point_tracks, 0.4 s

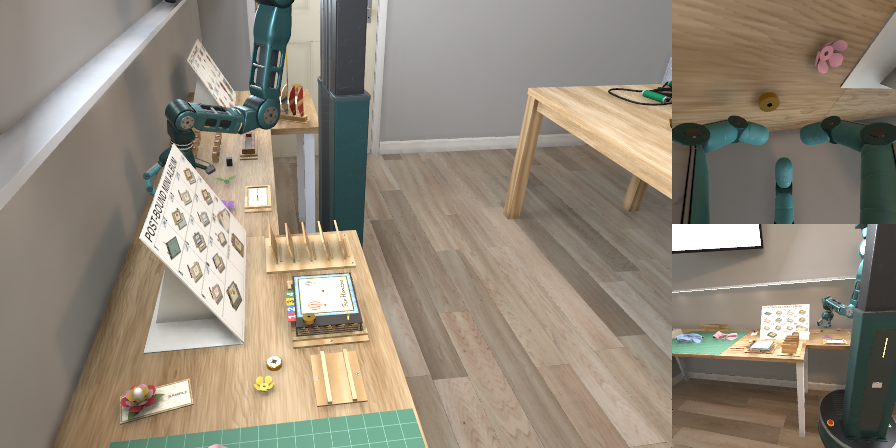R -473 -66 1372, -33 94 5, -9 2 -100, 36, tips 0 -26 137, 23 13 136, -23 13 137. Base. Camera 709, 1 -86 -52
0: (178.0, 157.9, 1.366)
1: (168.7, 199.3, 1.400)
2: (160.0, 198.8, 1.344)
3: (0.000, -0.026, 0.137)
4: (0.023, 0.013, 0.136)
5: (-0.023, 0.013, 0.137)
base: (0.000, 0.000, 0.000)

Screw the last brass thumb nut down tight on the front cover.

0: (169.2, 157.4, 1.341)
1: (164.8, 196.3, 1.402)
2: (168.6, 202.7, 1.356)
5: (-0.023, 0.013, 0.136)
base: (0.000, 0.000, -0.001)
